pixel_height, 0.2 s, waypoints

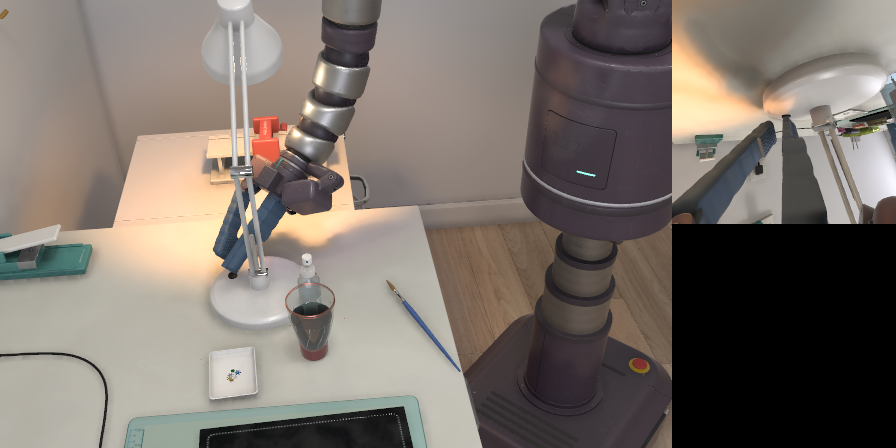R -212 820 993, -57 59 -57, 71 0 -71, 14. Camera 863, -2 60 80, 100 4 0

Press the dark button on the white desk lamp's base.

R230264039500500499500
